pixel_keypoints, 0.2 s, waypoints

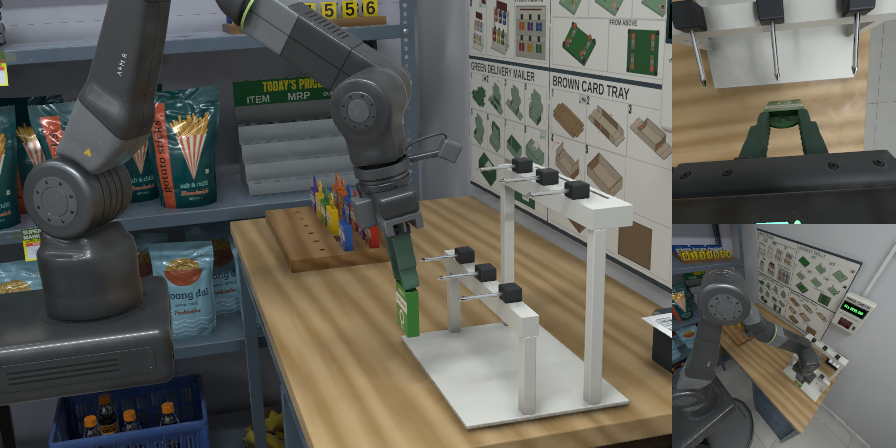R 88 63 1052, 22 93 30, 21 26 -94, 31. Base. Camera 504, -6 -96 -27

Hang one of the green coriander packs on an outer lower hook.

R566464456584596444589604471 B500500500
